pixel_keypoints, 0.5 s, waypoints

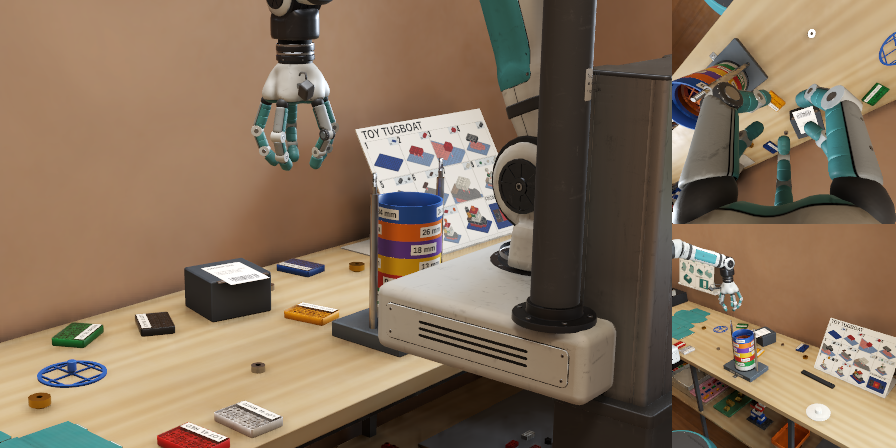R -61 -106 1754, 1 97 25, -73 -16 66, 57, tips 0 -38 147, 34 -11 147, 21 29 147, -21 29 147, -34 -11 147. Base. Camera 646, 0 -97 -25

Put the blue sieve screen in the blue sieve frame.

R390333484407453485378443483t500503501i499500500m499500500r501499500l501500500 B500500500
